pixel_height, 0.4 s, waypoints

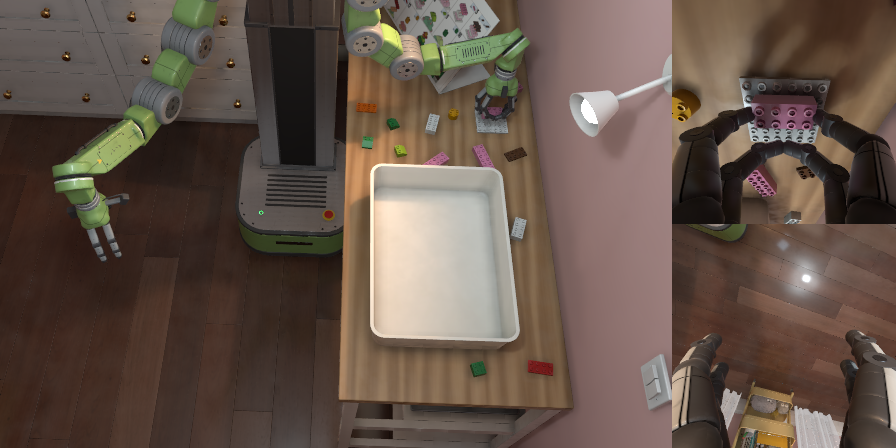R -548 1490 780, 0 100 0, 32 0 -95, 126, tips 18 -74 147, 18 74 147, -18 74 147, -18 -74 147. L 530 1613 1267, -1 98 -21, 100 0 -1, 57, tips 18 36 146, 18 -37 146, -18 -6 139, -18 6 139. Base. Camera 1648, 2 88 48, 100 -3 0

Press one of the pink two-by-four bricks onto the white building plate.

R104230158500500500500t500500500i500500500m500500500r500500500 L492115027500500500485t500468490i500546483m500510494r500490495 B500500500
